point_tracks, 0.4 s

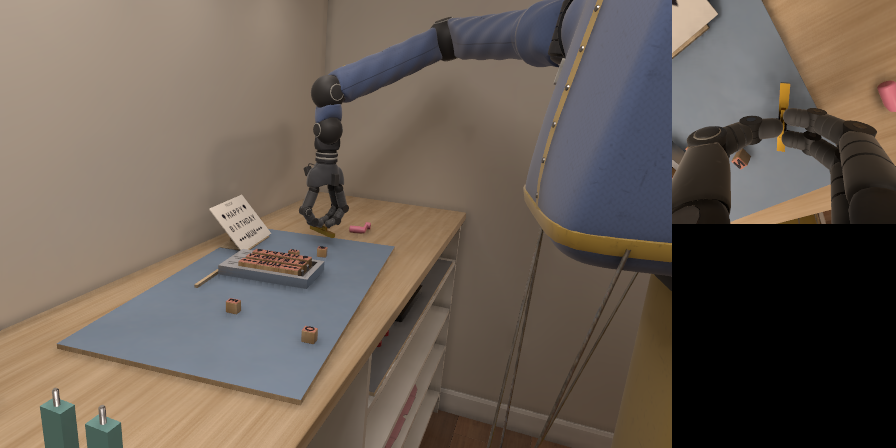R -37 4 1412, -6 96 27, 77 -13 62, 0, tips 0 -13 159, 15 8 160, -15 8 161. Base. Camera 455, 5 -96 -28
0: (324.2, 182.1, 1.379)
1: (319.0, 225.0, 1.406)
2: (324.7, 224.1, 1.418)
3: (0.000, -0.013, 0.159)
4: (0.015, 0.008, 0.160)
5: (-0.015, 0.008, 0.161)
base: (0.000, 0.000, 0.000)

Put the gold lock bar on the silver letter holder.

0: (321.6, 172.4, 1.294)
1: (315.8, 218.0, 1.322)
2: (322.9, 217.6, 1.330)
3: (0.000, -0.007, 0.155)
4: (0.015, 0.004, 0.157)
5: (-0.015, 0.003, 0.157)
